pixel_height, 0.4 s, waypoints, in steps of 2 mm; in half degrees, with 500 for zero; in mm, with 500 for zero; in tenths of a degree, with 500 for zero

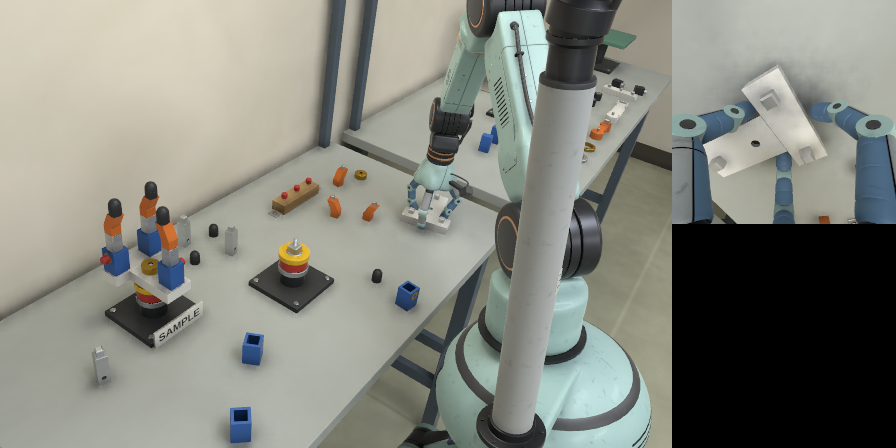R 294 790 1206, 0 100 0, -99 0 -14, 61, tips 0 -41 146, 33 19 145, -32 19 145. Base. Camera 1609, 6 57 82, 99 -11 0

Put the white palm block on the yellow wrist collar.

R425215408500500500515t500494501i506503501m492505501 B500500500
